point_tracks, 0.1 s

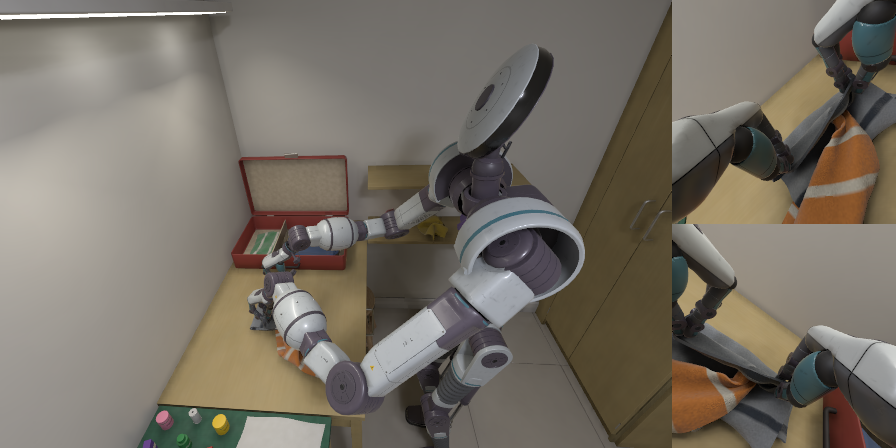R -275 251 1408, -3 83 56, -100 -2 -2, 0, tips 21 45 154, 30 64 155, 6 62 154. L -281 363 1258, 8 83 55, 94 13 -33, 0, tips 18 -50 153, 30 -57 153, 5 -66 155. Base. Camera 1056, -6 -83 -56
0: (271.6, 258.4, 1.340)
1: (276.1, 278.8, 1.408)
2: (271.6, 278.7, 1.408)
3: (0.021, 0.045, 0.154)
4: (0.030, 0.064, 0.155)
5: (0.006, 0.062, 0.154)
10: (258.7, 292.4, 1.191)
11: (267.2, 314.1, 1.254)
12: (262.9, 313.0, 1.261)
13: (0.018, -0.050, 0.153)
14: (0.030, -0.057, 0.153)
15: (0.005, -0.066, 0.155)
base: (0.000, 0.000, 0.000)

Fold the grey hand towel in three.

0: (265.7, 258.8, 1.346)
1: (273.4, 278.9, 1.413)
2: (269.0, 279.1, 1.414)
3: (0.024, 0.075, 0.141)
4: (0.028, 0.042, 0.146)
5: (0.007, 0.054, 0.149)
10: (256.6, 292.7, 1.192)
11: (265.8, 314.4, 1.255)
12: (261.5, 313.4, 1.261)
13: (0.025, -0.079, 0.142)
14: (0.028, -0.043, 0.146)
15: (0.006, -0.056, 0.150)
